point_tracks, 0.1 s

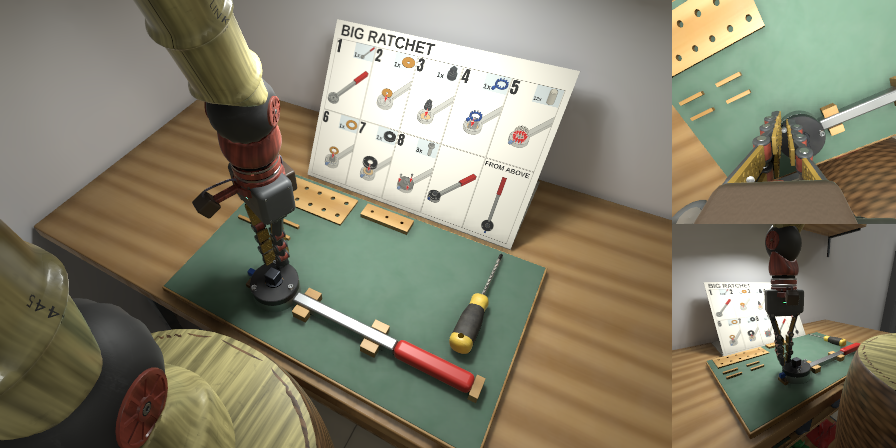R -93 49 749, 6 66 75, 60 57 -56, 7. Camera 654, -6 -66 -75
0: (264.5, 201.1, 0.660)
1: (272.7, 248.0, 0.757)
2: (281.6, 258.3, 0.741)

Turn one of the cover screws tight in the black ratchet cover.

0: (265.5, 201.9, 0.658)
1: (276.4, 245.3, 0.759)
2: (279.7, 263.0, 0.735)
